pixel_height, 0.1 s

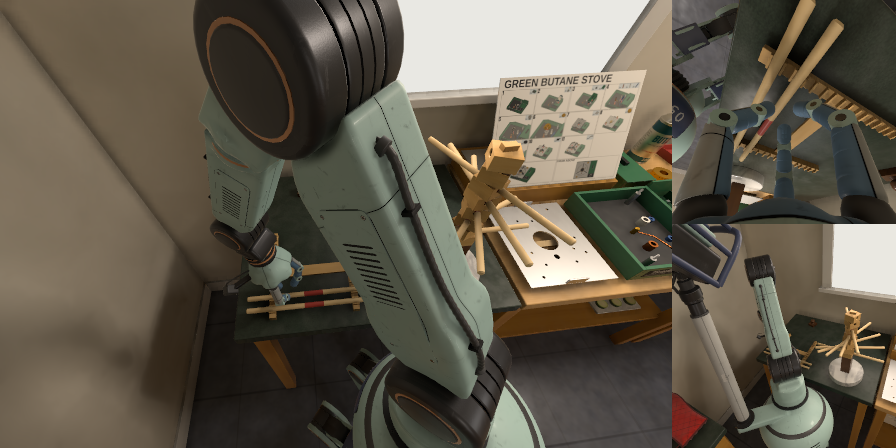R -119 628 313, 17 99 2, -11 0 99, 25, tips 0 -20 146, 18 11 147, -17 10 146. Base. Head -52 51. Camera 682, 0 78 63, 100 0 0

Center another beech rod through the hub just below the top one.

R286288046t500500500i500500500m500500500
